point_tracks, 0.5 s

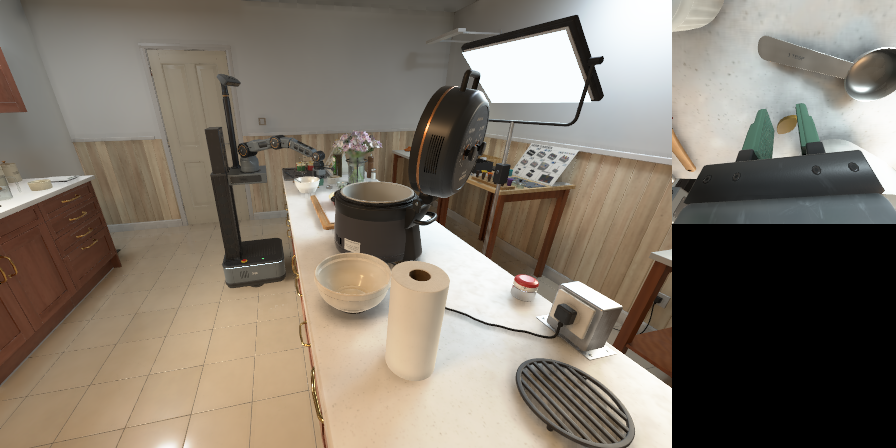R -116 -287 1974, 1 92 40, 48 34 -81, 30. Base. Camera 545, -1 -92 -40
0: (317.8, 165.3, 1.926)
1: (317.0, 181.5, 1.995)
2: (320.0, 183.1, 1.954)
base: (0.000, 0.000, 0.000)

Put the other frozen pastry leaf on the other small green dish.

0: (315.4, 166.3, 1.924)
1: (313.0, 182.5, 1.993)
2: (319.3, 184.2, 1.949)
